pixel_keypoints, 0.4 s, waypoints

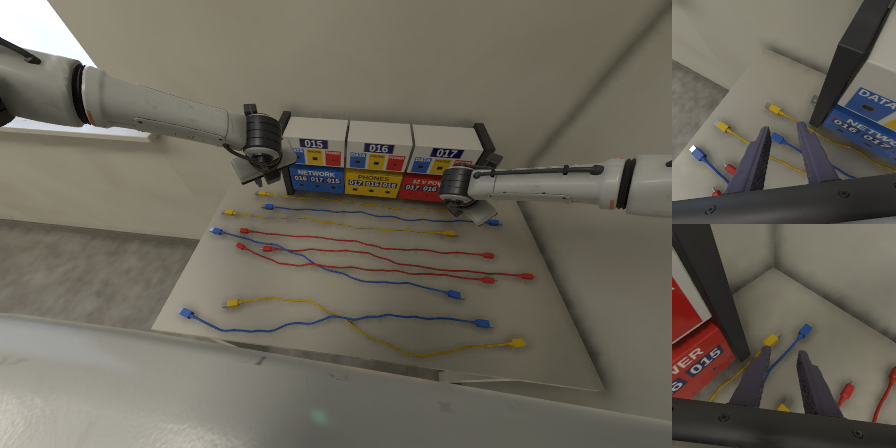R 394 -38 640, 60 15 78, 46 74 -49, 36. L -192 -126 625, -27 7 96, 86 -43 27, 36. Base. Camera 574, 0 -59 -81

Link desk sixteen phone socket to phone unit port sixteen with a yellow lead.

R628468576625467565640485572 L437440693435439647421452643 B500500500
